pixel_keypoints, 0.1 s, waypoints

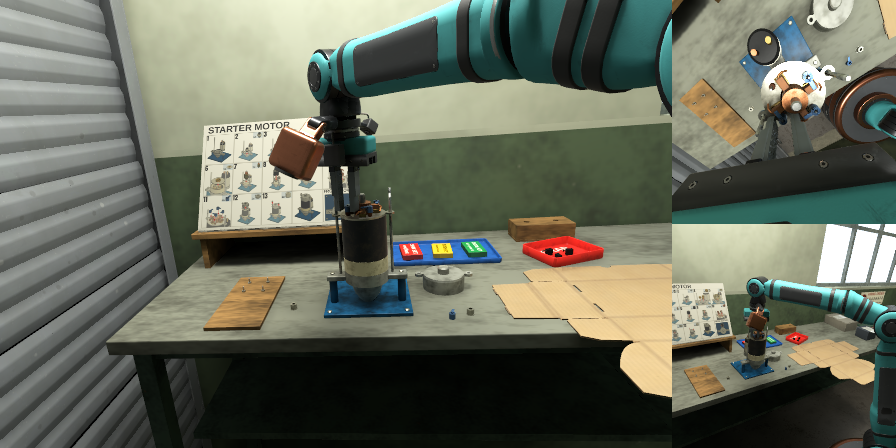R 20 -36 738, 8 96 28, 89 6 -46, 19. Camera 385, -8 -96 -28

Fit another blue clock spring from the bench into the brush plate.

R505370500498468502520469499
